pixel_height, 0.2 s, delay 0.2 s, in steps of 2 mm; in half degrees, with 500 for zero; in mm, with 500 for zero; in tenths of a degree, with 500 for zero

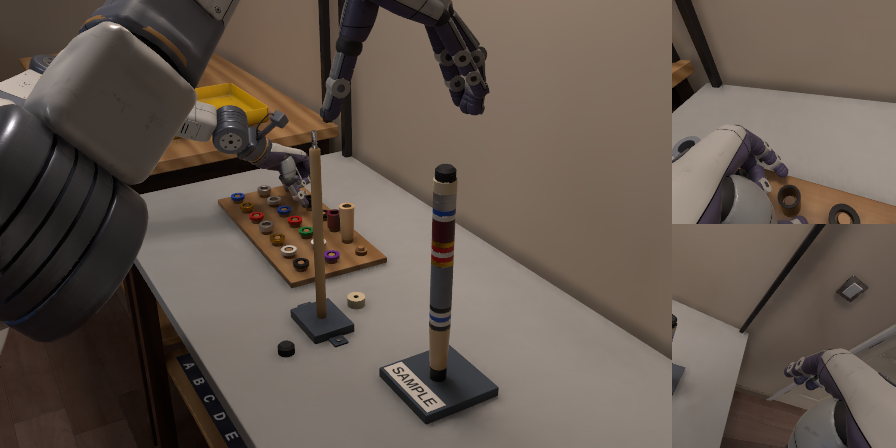R 48 198 639, 0 100 0, 98 0 19, 96, tips 15 -12 123, 21 106 124, 4 106 125, -13 107 122, -28 104 102. L -70 640 1436, 45 86 -23, -45 0 -89, 26, tips 15 -18 124, 15 -75 126, 6 -44 74, -10 -40 66, -22 -39 59. Base. Camera 1424, -1 44 90, 100 3 0

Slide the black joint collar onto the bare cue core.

R397099613 L310195391500500500491t500491500i500508500m500500500r501500500l500500500 B500500500
